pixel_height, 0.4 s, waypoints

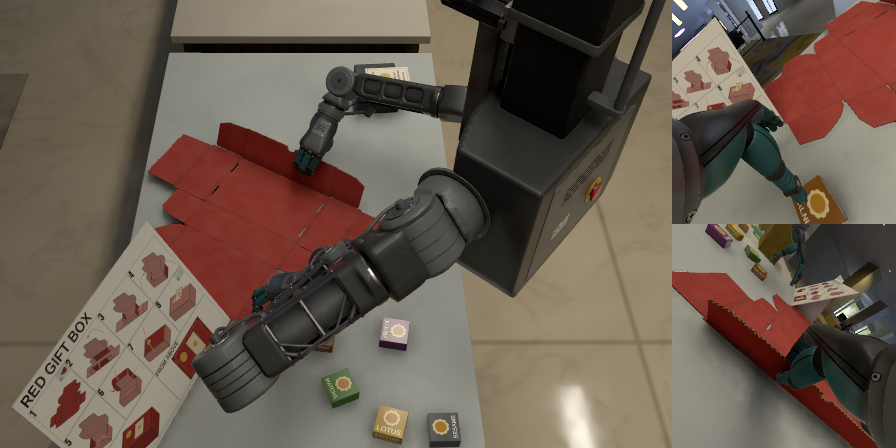R -50 1366 1302, -26 96 -7, -38 -17 -91, 0, tips 15 43 124, 17 55 121, 3 54 120, -12 55 120. L -86 1332 882, 0 100 0, 97 0 -24, 96, tips 15 12 123, 21 -106 124, 4 -106 125, -12 -107 122. Base. Camera 1416, 1 77 64, 100 -1 0

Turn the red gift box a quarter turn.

R308170050500497500501t501527487i503485492m501491495r500500500 L288307084t500499500i500501501m500500500r500500500
